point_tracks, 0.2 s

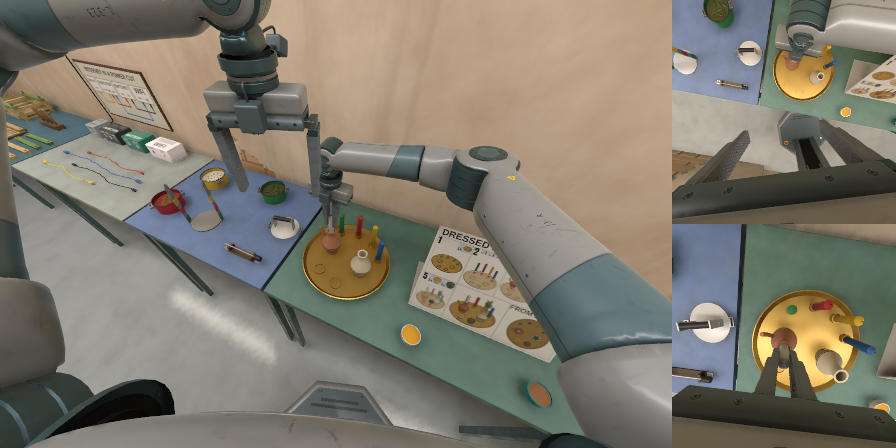R -17 -7 773, 0 66 75, 90 33 -28, 19. L -107 -72 420, 0 66 75, 99 8 -7, 128. Base. Camera 738, 0 -66 -75
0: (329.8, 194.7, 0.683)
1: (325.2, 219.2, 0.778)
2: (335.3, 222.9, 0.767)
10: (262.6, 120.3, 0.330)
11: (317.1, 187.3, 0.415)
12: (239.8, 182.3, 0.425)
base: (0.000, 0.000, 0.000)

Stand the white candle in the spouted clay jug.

0: (329.4, 195.1, 0.684)
1: (324.0, 219.1, 0.781)
2: (336.5, 223.6, 0.767)
10: (262.6, 120.3, 0.331)
11: (317.0, 187.2, 0.415)
12: (239.9, 182.2, 0.425)
